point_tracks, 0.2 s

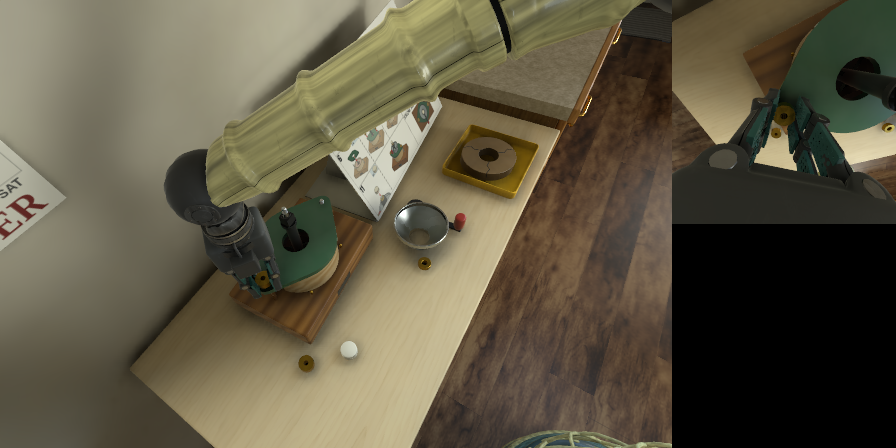R -122 88 609, 12 56 82, 93 -34 10, 23. Camera 675, -12 -57 -82
0: (237.1, 237.8, 0.510)
1: (249.0, 280.8, 0.606)
2: (273.6, 271.4, 0.611)

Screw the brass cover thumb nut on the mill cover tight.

0: (237.1, 238.7, 0.510)
1: (250.6, 275.4, 0.612)
2: (272.5, 277.5, 0.605)
